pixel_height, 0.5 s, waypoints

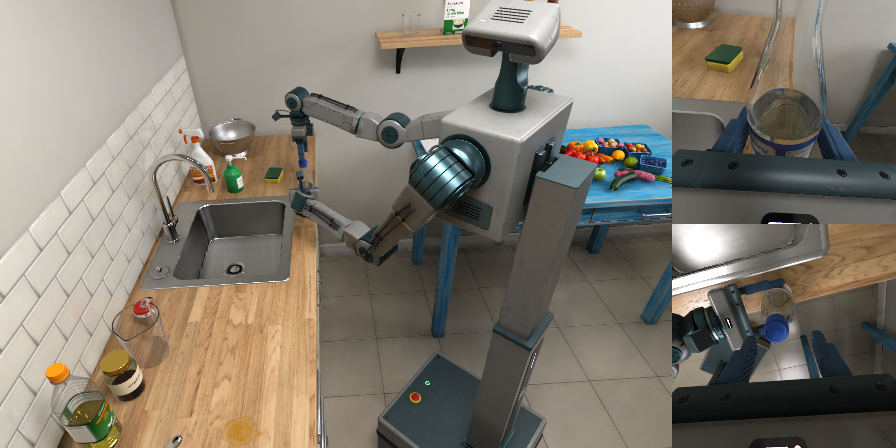R -157 742 1463, 1 100 2, 11 -2 99, 60. L -163 905 1462, -3 35 94, 100 0 3, 65. Camera 1008, -3 59 80, 100 5 0

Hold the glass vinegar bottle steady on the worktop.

R301153265498509501500 L305190101500500500490
